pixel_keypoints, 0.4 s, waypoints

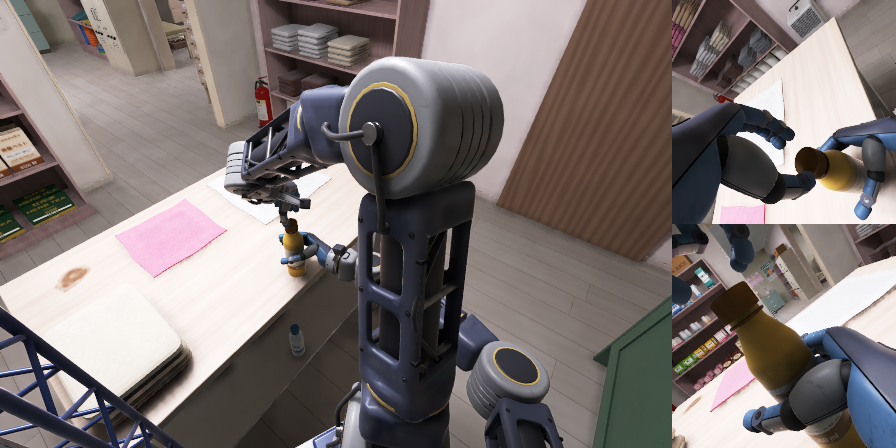R -125 61 779, -98 17 -8, -18 -67 72, 62, tips 13 3 105, 18 77 106, 3 79 105, -11 79 102. L -103 -18 710, 0 72 69, -19 68 -71, 37, tips 13 -17 104, 20 -66 105, 5 -67 105, -9 -34 55. Camera 1397, 0 -73 -69

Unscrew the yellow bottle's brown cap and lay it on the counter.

R496524500449547515447525485t500518500i500484500m500482500r500483500 L448428518450509513457481519t500506501i500499500m500500501r500500501
